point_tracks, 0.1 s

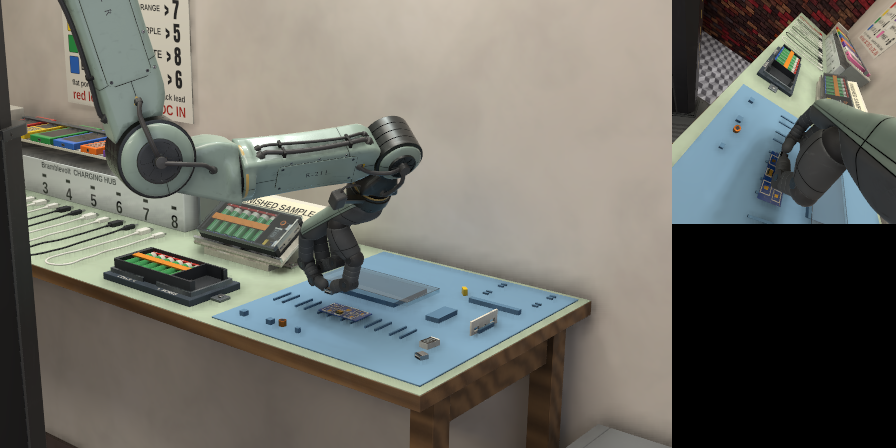R -7 103 1663, 5 97 24, -67 -14 73, 1, tips 22 41 129, 24 70 131, 8 54 76, -13 52 68. Camera 596, 0 -96 -28
0: (326.1, 213.7, 1.634)
1: (335.1, 292.0, 1.655)
2: (325.8, 289.4, 1.671)
3: (0.022, 0.041, 0.129)
4: (0.024, 0.070, 0.131)
5: (0.008, 0.054, 0.076)
6: (-0.013, 0.052, 0.068)

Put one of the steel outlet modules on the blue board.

0: (325.5, 218.1, 1.637)
1: (333.2, 296.2, 1.658)
2: (324.2, 293.7, 1.673)
3: (0.024, 0.051, 0.124)
4: (0.026, 0.060, 0.126)
5: (0.008, 0.053, 0.077)
6: (-0.013, 0.051, 0.068)
